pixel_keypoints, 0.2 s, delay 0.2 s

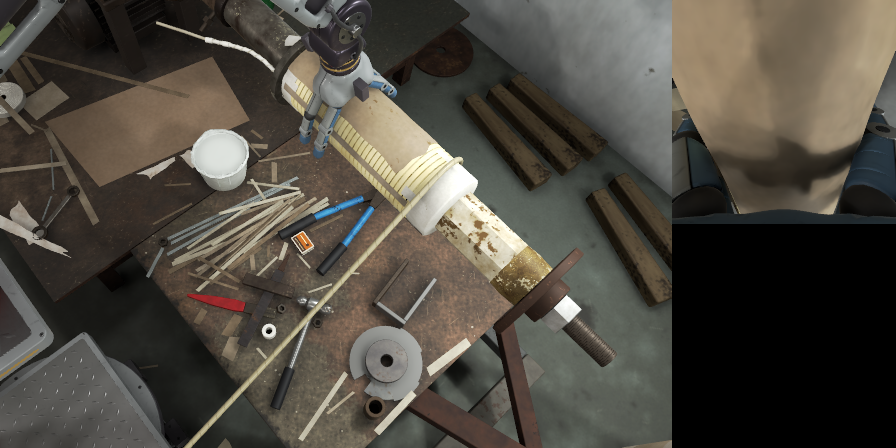R 22 -186 989, 10 36 93, 75 -64 17, 126, tips 18 -82 142, 18 83 142, -18 82 143, -18 -83 142. Camera 1321, 5 -42 -90

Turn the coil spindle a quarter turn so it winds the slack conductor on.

R506269494480373494543295496t500500500i500498501m500498500r500501500
